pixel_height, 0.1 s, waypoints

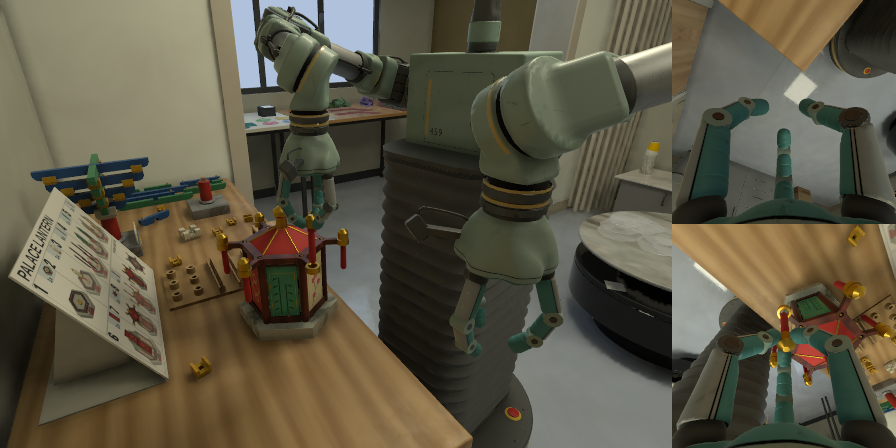R -46 263 597, -2 100 3, -70 -4 72, 14, tips 0 -13 145, 14 9 145, -14 9 146. L 165 292 340, 0 100 0, -9 0 100, 40, tips 0 28 146, 24 -14 146, -24 -14 146. Base. Camera 532, -1 41 91, 100 2 0

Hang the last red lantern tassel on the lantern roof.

R311226255499500500510t500526483i466480471m534480471 L488332240500500501499t500500500i501500500m500500500 B501500500
